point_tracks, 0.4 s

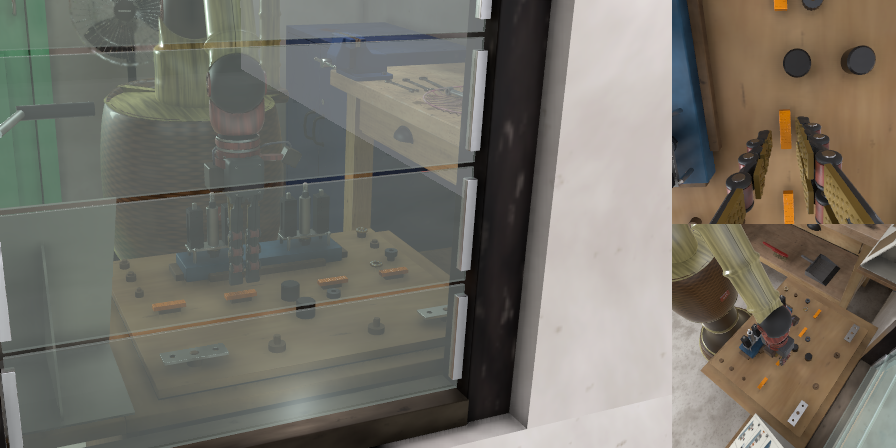R -144 63 1349, -2 93 36, 39 33 -86, 25. Base. Camera 596, 2 -94 -34
0: (237.8, 189.4, 1.307)
1: (235.0, 259.5, 1.368)
2: (243.9, 270.6, 1.330)
base: (0.000, 0.000, 0.000)

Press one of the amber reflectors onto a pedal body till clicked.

0: (238.5, 193.0, 1.308)
1: (234.8, 263.0, 1.369)
2: (243.7, 274.2, 1.331)
